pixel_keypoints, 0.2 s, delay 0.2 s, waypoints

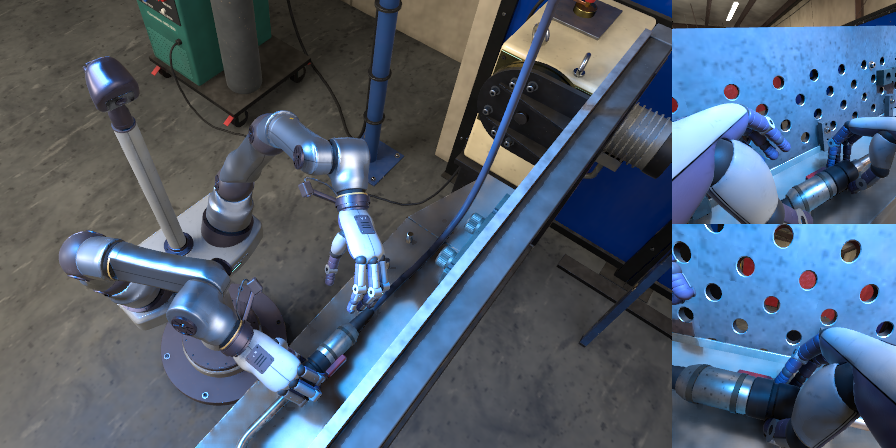R -48 273 940, 47 39 79, 62 49 -61, 37, tips 15 24 136, 25 77 138, 5 78 138, -14 72 134. L 14 124 937, -26 89 36, -54 -45 72, 71, tips 17 -7 137, 27 -95 138, 6 -96 138, -16 -97 134. Camera 2182, 3 -54 -84

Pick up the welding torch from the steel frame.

R433655497466682481477704485t503525493i499483495m500491497r500500500 L525536493494602493519641496t500500500i500500500m500500500r500500500
